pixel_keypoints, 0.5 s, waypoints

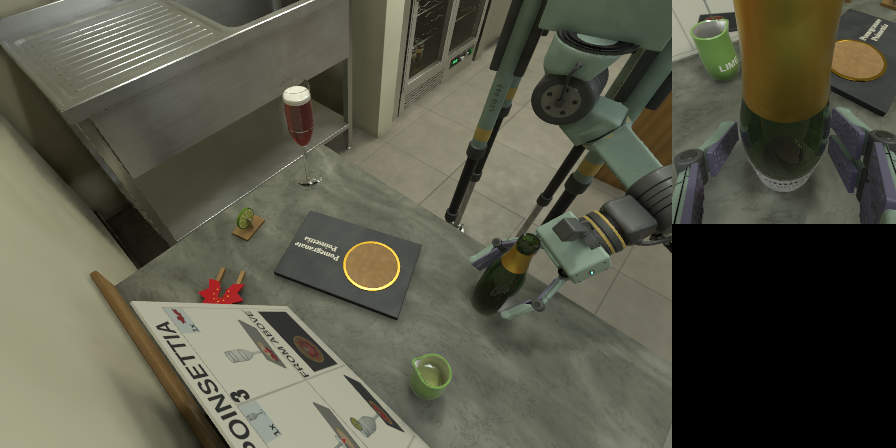R 254 98 551, -75 53 39, -24 -77 59, 81. Base. Camera 1434, -4 -60 -80

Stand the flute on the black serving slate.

R751488364677597383647507398 B500500500
